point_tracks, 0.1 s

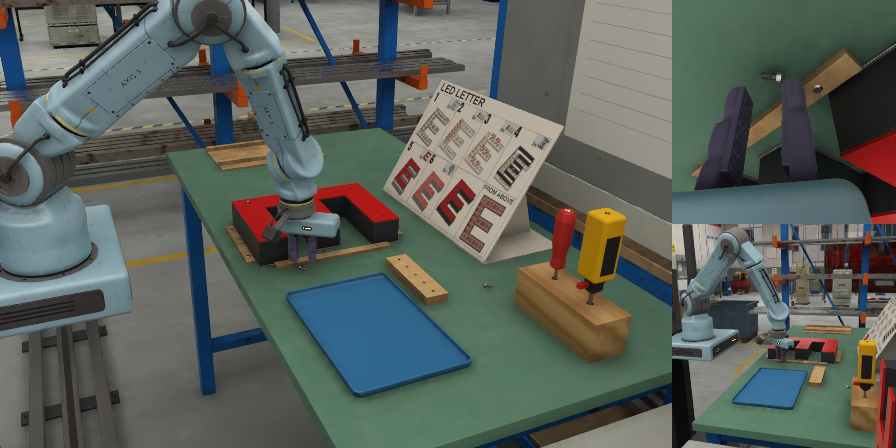R -72 60 1263, 0 91 43, -97 -9 21, 22. Base. Camera 622, 1 -91 -42
0: (295.3, 196.2, 1.212)
1: (307.8, 255.4, 1.259)
2: (286.6, 253.1, 1.267)
base: (0.000, 0.000, 0.000)

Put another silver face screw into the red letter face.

0: (295.3, 197.2, 1.213)
1: (307.8, 256.3, 1.260)
2: (286.6, 254.0, 1.268)
